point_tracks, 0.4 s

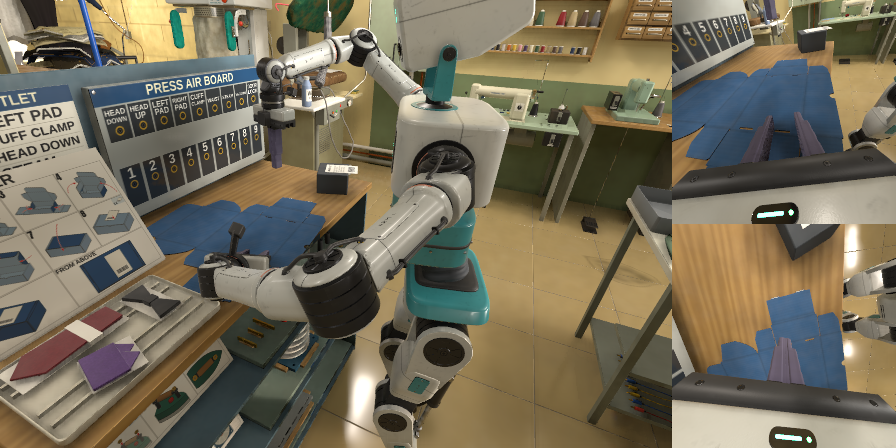R -178 -182 1064, -2 87 50, 75 34 -56, 0. L -200 78 884, 4 -8 100, 100 5 -4, 38. Base. Camera 525, 3 -87 -49
0: (273.2, 122.3, 1.004)
1: (273.6, 161.7, 1.069)
2: (278.0, 163.3, 1.058)
10: (240.4, 263.4, 0.764)
11: (266.7, 254.9, 0.882)
12: (243.7, 253.5, 0.885)
base: (0.000, 0.000, 0.000)

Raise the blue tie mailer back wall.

0: (265.0, 135.5, 1.048)
1: (267.5, 172.1, 1.116)
2: (268.1, 174.5, 1.100)
10: (240.7, 265.0, 0.766)
11: (266.9, 257.0, 0.884)
12: (244.0, 255.7, 0.886)
